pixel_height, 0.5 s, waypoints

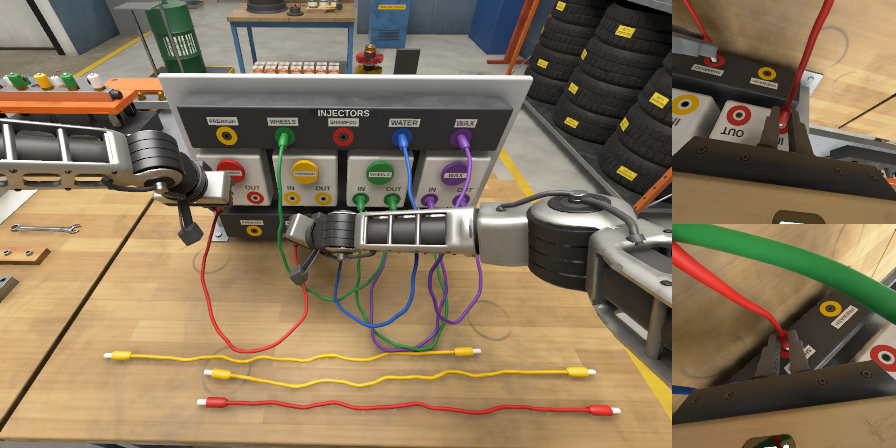R -84 498 433, -46 71 54, -83 -56 2, 13. L -230 396 434, 1 85 53, -100 1 2, 13. Base. Head 0 46. Camera 554, 0 72 70, 100 0 0

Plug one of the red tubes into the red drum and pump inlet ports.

R298235057500500500487 L219200158500500500487 B500500500
